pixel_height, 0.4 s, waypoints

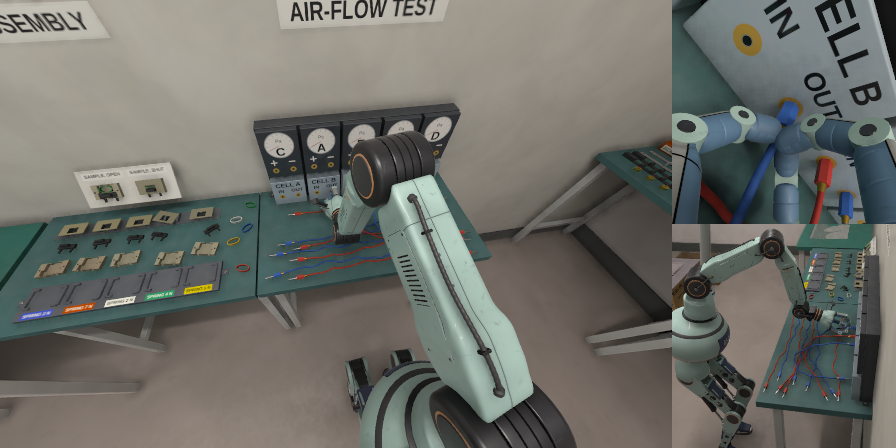R -10 647 610, -16 34 93, 82 -47 31, 0, tips 0 -11 134, 1 1 129, -8 7 133. Base. Head -10 54. Camera 693, 0 81 59, 100 0 0

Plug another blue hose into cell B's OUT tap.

R333195044500500500526t500489499i517509504m489504499 B500500500 E499499
